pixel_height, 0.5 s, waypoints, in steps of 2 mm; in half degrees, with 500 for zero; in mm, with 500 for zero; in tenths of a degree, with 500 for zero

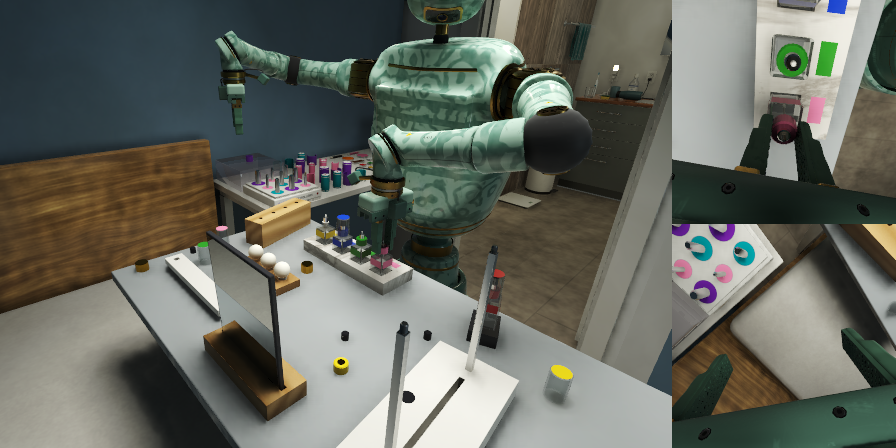R -284 219 1189, 1 100 0, 28 0 -96, 110. L 109 385 758, 0 100 0, 82 0 57, 23. Base. Camera 1275, 1 41 91, 100 -2 0

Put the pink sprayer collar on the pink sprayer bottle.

R237125528 L381245445500500500513 B500500500
